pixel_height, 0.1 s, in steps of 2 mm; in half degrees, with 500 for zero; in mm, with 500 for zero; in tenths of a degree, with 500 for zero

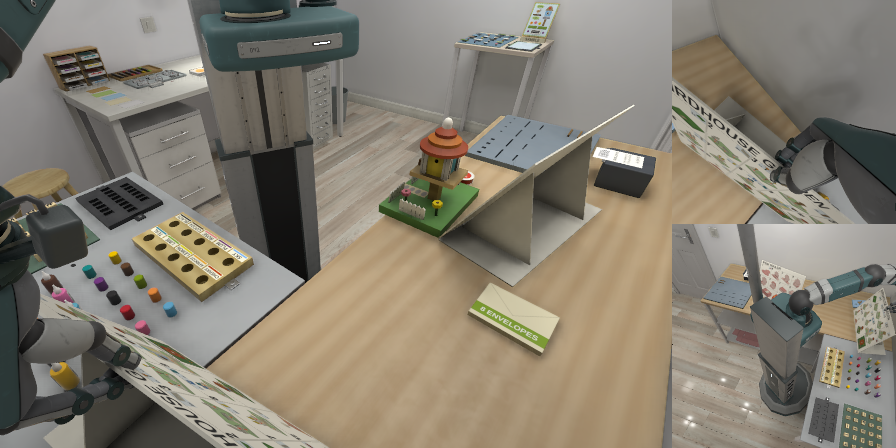R -196 290 166, 33 82 47, -44 57 -70, 0, tips 15 40 124, 23 51 126, 7 52 124. Base. Camera 1357, -1 62 79, 100 2 0

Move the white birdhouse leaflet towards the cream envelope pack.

R106350548500500500500t505535481i495480490m497485491 B500500500
